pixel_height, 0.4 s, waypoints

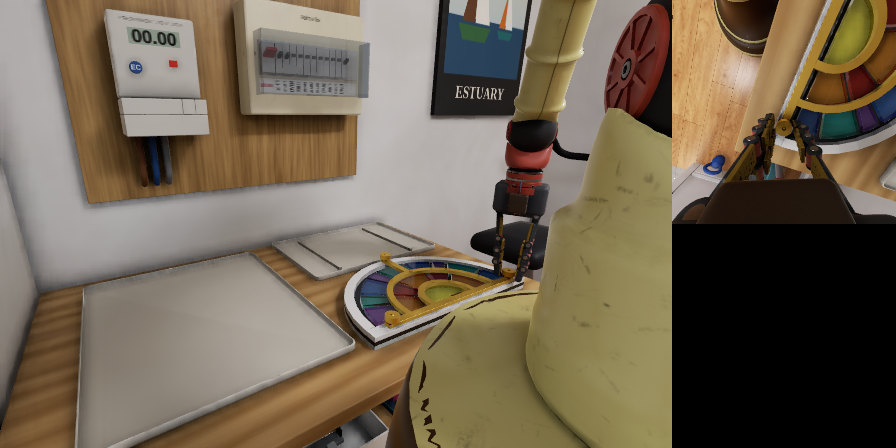R 366 305 682, 0 100 0, -83 0 55, 29. Base. Camera 361, 0 30 96, 100 0 0

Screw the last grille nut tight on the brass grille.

R508266056500499500487 B500500500
